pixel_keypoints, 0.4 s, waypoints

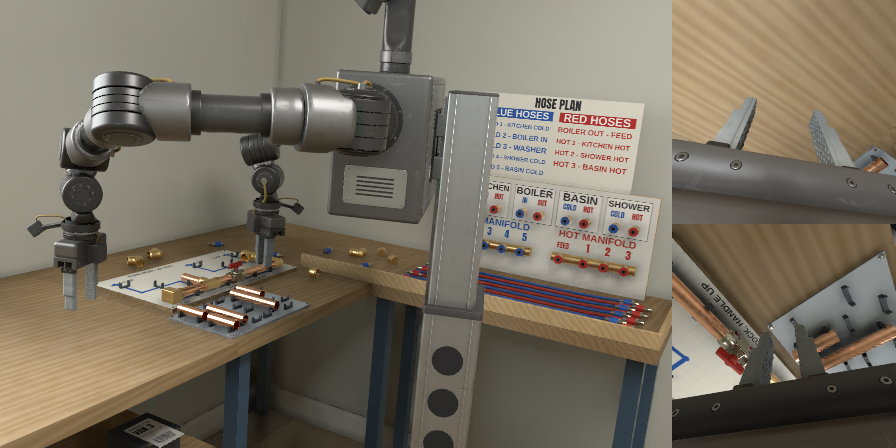R -183 91 1782, -7 98 20, 61 20 -77, 25. L -489 143 1352, -7 98 21, 19 -19 96, 60. Base. Camera 542, 7 -98 -20

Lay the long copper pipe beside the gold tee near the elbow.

R437497441427567438442572446 L246519500257600500235618500 B500500500
